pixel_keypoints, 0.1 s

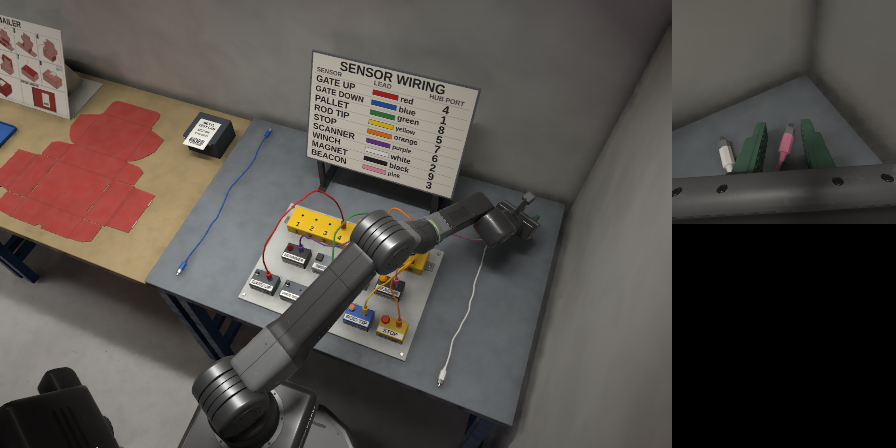R 525 -27 1460, 63 -18 75, 68 59 -43, 35. Base. Camera 2116, -6 -54 -84

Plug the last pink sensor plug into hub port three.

R673496503682476502698493502 B500500500
